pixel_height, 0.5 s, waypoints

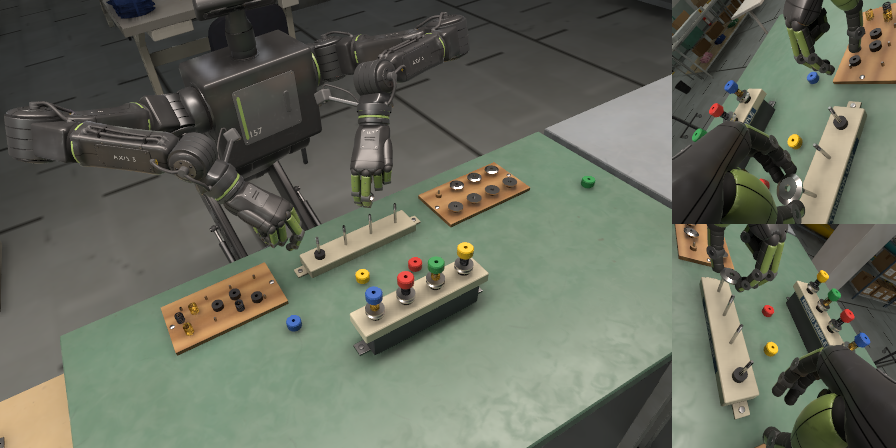R -170 637 671, 2 100 4, 96 -1 -26, 30, tips 15 24 124, 24 70 126, 6 69 125, -10 40 64, -22 40 58. L -3 628 775, 0 100 -1, 18 1 98, 24, tips 16 -27 124, 24 -66 125, 6 -66 125, -10 -43 56, -22 -41 51. Base. Camera 743, -7 67 74, 100 10 0

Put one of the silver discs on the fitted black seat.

R227279059497487503499t500500500i500500499m500500500r500500501l501499502 L311218121500513500485t502483495i499508498m500508497r500500500l500500500 B500500500
